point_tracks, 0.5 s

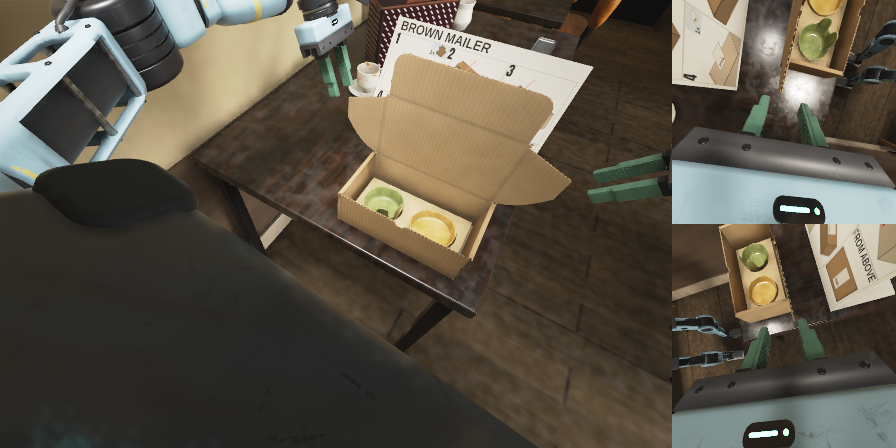R 406 -59 434, -51 13 85, 59 -67 45, 40. L 9 -285 582, 29 69 67, -55 69 -48, 40. Base. Head 35 57. Camera 565, 0 -55 -84
0: (735.8, 158.6, 0.332)
1: (598.1, 196.4, 0.421)
2: (604.5, 172.4, 0.448)
10: (320.7, 14.6, 0.502)
11: (331.2, 90.6, 0.568)
12: (347.2, 77.2, 0.597)
base: (0.000, 0.000, 0.000)
head: (0.614, 0.993)

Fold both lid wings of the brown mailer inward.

0: (733.7, 159.5, 0.343)
1: (599.3, 195.1, 0.428)
2: (603.7, 170.5, 0.456)
10: (320.6, 14.4, 0.502)
11: (331.3, 90.5, 0.567)
12: (347.2, 77.0, 0.596)
